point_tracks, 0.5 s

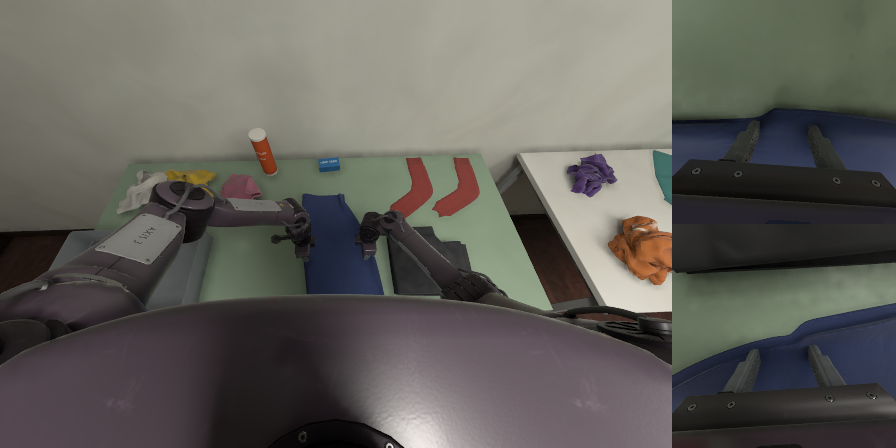R 115 100 897, 0 47 88, 5 88 -47, 60. L -119 108 892, 0 46 89, -4 -89 46, 60. Base. Head 0 62. Camera 856, 0 -47 -88
0: (367.5, 235.4, 0.791)
1: (362.6, 238.9, 0.915)
2: (364.8, 257.6, 0.878)
10: (301.0, 238.0, 0.785)
11: (305.3, 240.8, 0.910)
12: (304.9, 259.8, 0.873)
base: (0.000, 0.000, 0.000)
head: (0.001, 1.082)

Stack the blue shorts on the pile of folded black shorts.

0: (367.4, 236.1, 0.792)
1: (362.9, 241.4, 0.913)
2: (364.4, 255.6, 0.885)
10: (300.9, 238.3, 0.788)
11: (305.2, 243.3, 0.908)
12: (305.0, 257.6, 0.880)
